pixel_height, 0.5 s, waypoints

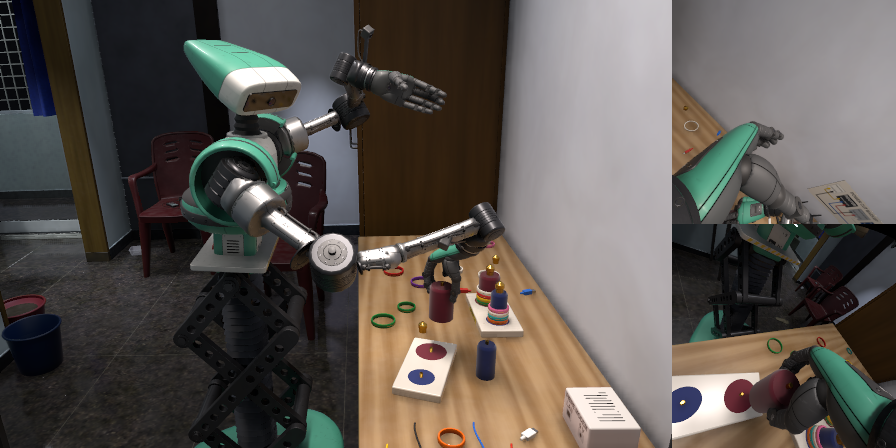R 225 569 1126, 0 100 -1, -56 1 83, 50, tips 15 15 124, 24 80 125, 7 79 125, -10 43 56, -22 42 51. L 197 131 1284, 47 20 -86, -82 -26 -51, 96, tips 15 12 123, 21 -106 124, 4 -106 125, -13 -107 122, -28 -104 102. Base. Camera 742, -1 33 94, 100 4 0

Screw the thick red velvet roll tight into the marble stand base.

R425306126501449501484t500510499i500495500m500495499r501500500l501499501 L422091611500500500500 B500500500
